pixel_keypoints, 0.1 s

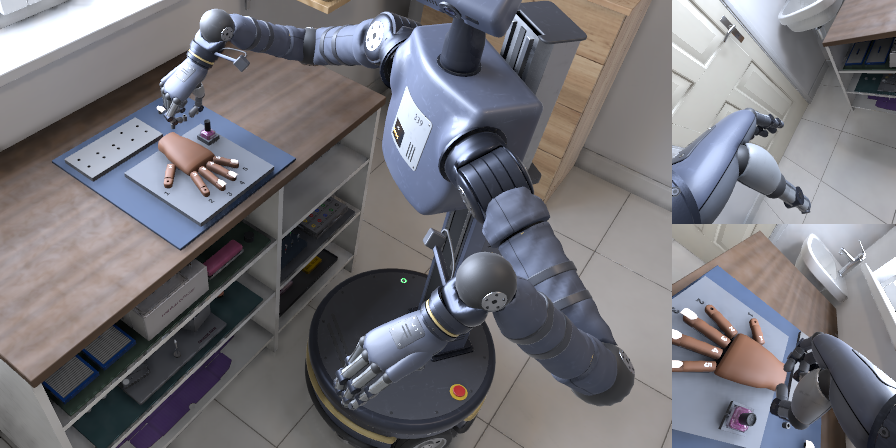R -341 -235 1464, -15 64 75, -67 50 -56, 9, tips 17 30 106, 18 64 108, 7 44 74, -10 40 66, -22 39 60. L 63 211 912, -8 68 73, 95 -17 27, 96, tips 15 12 123, 21 -106 124, 4 -106 125, -13 -107 122, -28 -104 102. Base. Camera 1032, 8 -68 -73

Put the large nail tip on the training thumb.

R339263519346321520334331518t500500500i500500500m500500500r500500500l500500500 L556649500 B500500500
